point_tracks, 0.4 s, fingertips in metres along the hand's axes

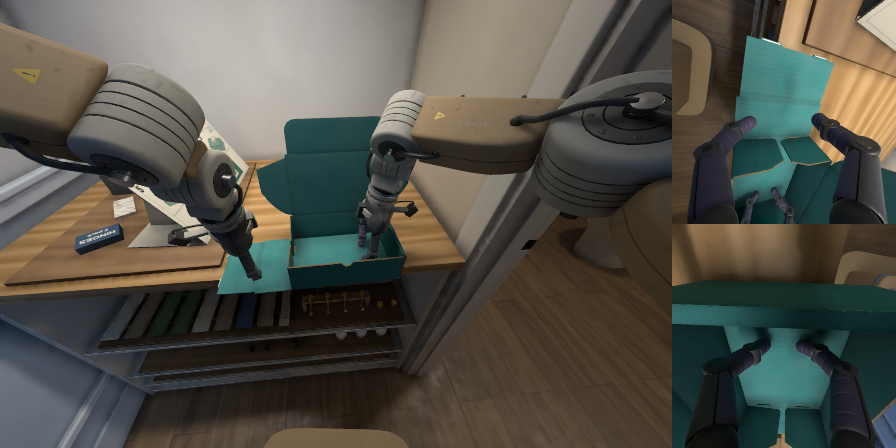R 66 61 537, -15 74 66, 11 67 -73, 29, tips 0 -24 146, 0 22 146. L -171 61 460, -5 49 87, -38 -82 44, 65, tips 0 41 146, 0 -41 147. Base. Head 1 40. Camera 413, 0 -76 -65
0: (376.0, 209.4, 0.458)
1: (360.6, 241.0, 0.555)
2: (364.6, 256.4, 0.519)
3 thumb: (0.000, -0.024, 0.146)
4 index: (0.000, 0.022, 0.146)
10: (230.5, 224.5, 0.355)
11: (247.2, 235.3, 0.478)
12: (256.1, 271.6, 0.441)
13 thumb: (0.000, 0.041, 0.146)
14 index: (0.000, -0.041, 0.147)
base: (0.000, 0.000, 0.000)
head: (0.016, 0.702)

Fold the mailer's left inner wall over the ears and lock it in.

0: (375.1, 214.5, 0.464)
1: (359.1, 241.0, 0.570)
2: (365.1, 264.3, 0.517)
4 index: (0.000, 0.046, 0.151)
10: (217.0, 272.6, 0.351)
11: (244.4, 260.6, 0.478)
12: (243.9, 302.2, 0.449)
14 index: (0.000, -0.040, 0.146)
head: (0.013, 0.703)
